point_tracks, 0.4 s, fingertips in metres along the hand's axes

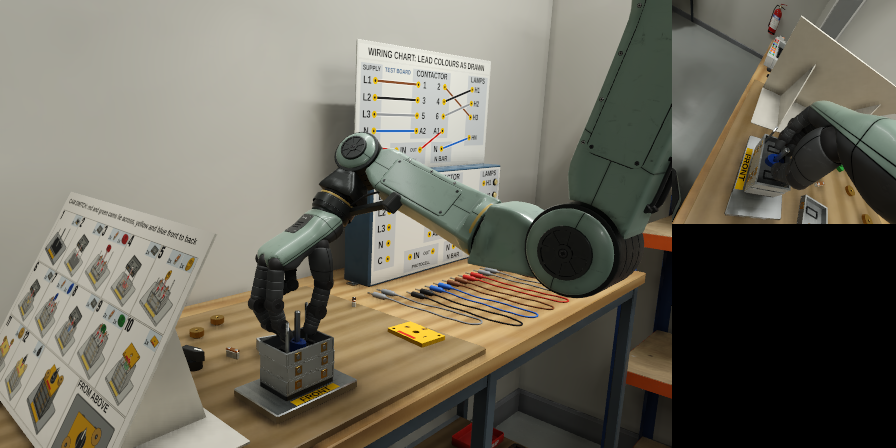R -56 142 771, 1 100 9, -87 5 -48, 22, tips 19 35 148, 31 77 151, 8 76 149, -13 50 69. Base. Camera 399, 2 -98 -19
0: (294.3, 239.4, 0.759)
1: (308.7, 321.9, 0.781)
2: (281.7, 326.0, 0.761)
3 thumb: (0.019, 0.035, 0.148)
4 index: (0.031, 0.077, 0.151)
5 middle: (0.008, 0.076, 0.149)
6 ring: (-0.013, 0.050, 0.069)
base: (0.000, 0.000, 0.000)

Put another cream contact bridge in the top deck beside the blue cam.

0: (290.5, 188.8, 0.740)
1: (306.7, 274.9, 0.762)
2: (274.0, 277.8, 0.740)
3 thumb: (0.019, 0.031, 0.148)
4 index: (0.031, 0.082, 0.150)
5 middle: (0.008, 0.081, 0.150)
6 ring: (-0.013, 0.049, 0.077)
